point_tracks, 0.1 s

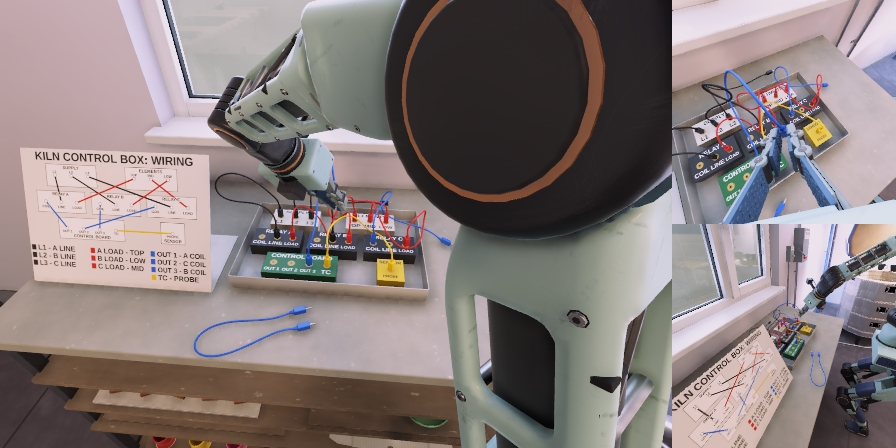R -2 -45 643, 39 31 87, 89 10 -44, 11. Base. Camera 589, 0 -77 -63
0: (305.3, 172.7, 0.539)
1: (327.2, 199.3, 0.650)
2: (341.3, 200.3, 0.637)
base: (0.000, 0.000, 0.000)

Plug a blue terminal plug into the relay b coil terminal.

0: (284.9, 183.9, 0.578)
1: (310.6, 202.6, 0.690)
2: (318.5, 205.3, 0.681)
